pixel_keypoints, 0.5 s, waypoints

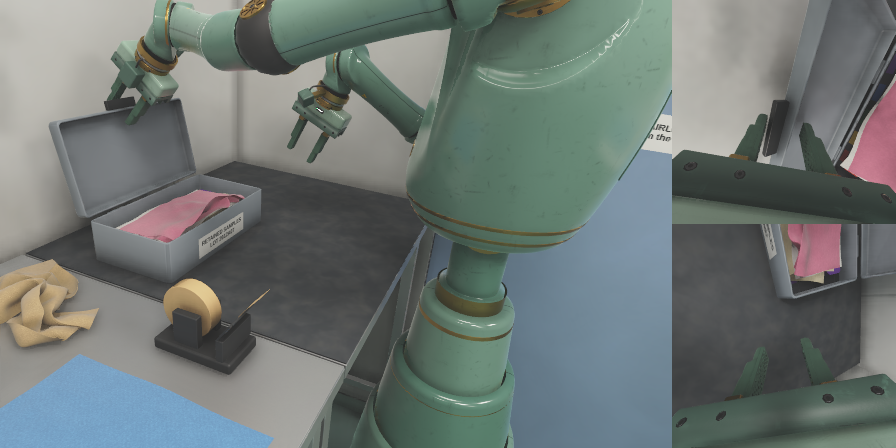R -73 -160 1002, -46 72 51, -81 -58 10, 43. L -409 -223 889, -66 55 52, 65 76 4, 42. Base. Camera 455, 9 -90 -42

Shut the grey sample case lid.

R491318500 L330257485312344486289307486 B500500500
